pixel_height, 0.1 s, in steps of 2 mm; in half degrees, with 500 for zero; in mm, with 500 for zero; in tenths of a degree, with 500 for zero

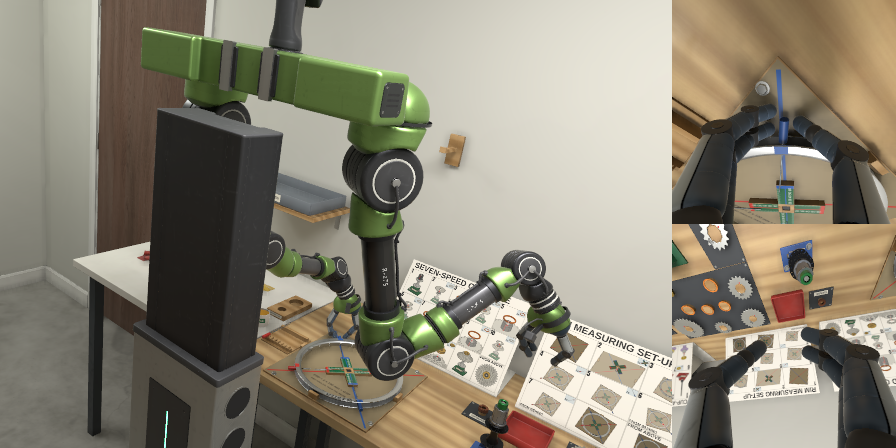R 573 590 1077, 25 93 28, -74 0 67, 38, tips 0 -28 145, 12 27 147, -12 27 147. L 154 897 1578, -5 100 -2, 100 5 3, 18, tips 0 19 145, 12 -17 147, -12 -17 147. Base. Camera 914, 5 31 95, 99 -16 0

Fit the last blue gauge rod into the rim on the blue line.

R542353162500500500501t500500500i500500500m500500500 L339331010500500510501t500500500i500500500m500500500 B500500500
